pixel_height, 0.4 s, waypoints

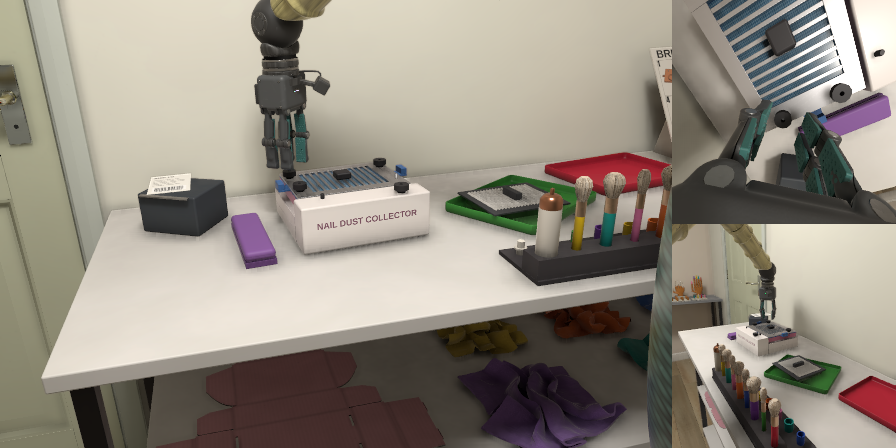R -101 262 1018, 0 100 1, -44 0 -90, 42. Base. Camera 387, -2 37 93, 100 4 0

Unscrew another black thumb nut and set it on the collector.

R287164106500500500490 B500500500
